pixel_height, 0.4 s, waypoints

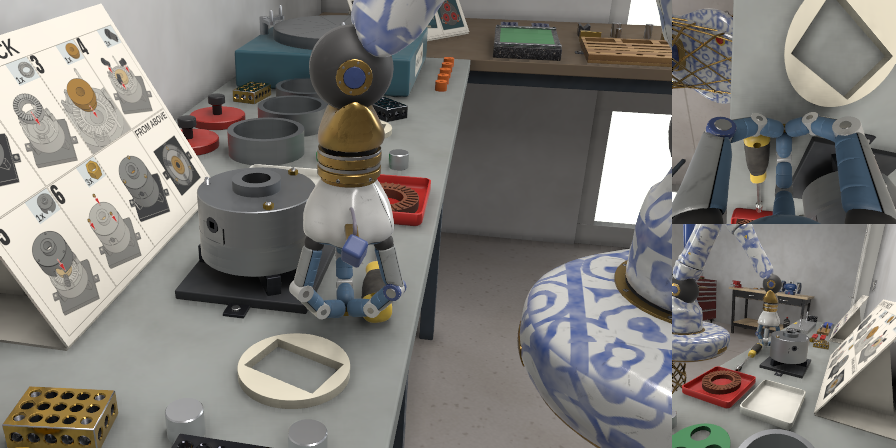R 12 406 654, -1 100 -1, -89 0 46, 5, tips 0 -10 132, 9 5 132, -9 5 132. Base. Camera 426, 0 42 91, 100 0 0

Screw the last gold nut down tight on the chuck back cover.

R340233107500421501496t500505497i493496495m507496495 B500500500
